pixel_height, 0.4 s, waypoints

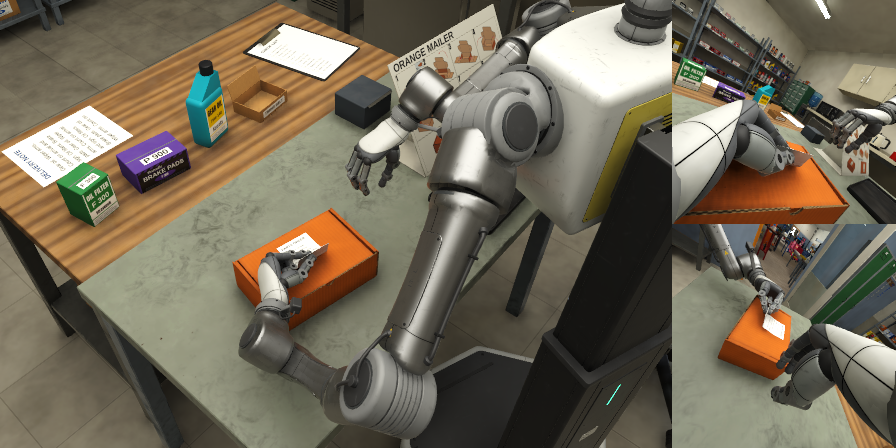R 76 934 995, -8 100 -4, -89 -8 -45, 29, tips 15 28 134, 25 73 136, 6 74 135, -11 74 131. L -64 972 822, 65 30 70, 66 24 -71, 0, tips 17 -44 134, 18 -54 135, 7 -48 67, -11 -47 60. Base. Camera 1087, 0 73 69, 100 1 0

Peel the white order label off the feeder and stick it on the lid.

R373184153500500500483t502508500i500488500m500491500r500491500 L307256115t500501500i500499500m500500500r500501500 B500500500
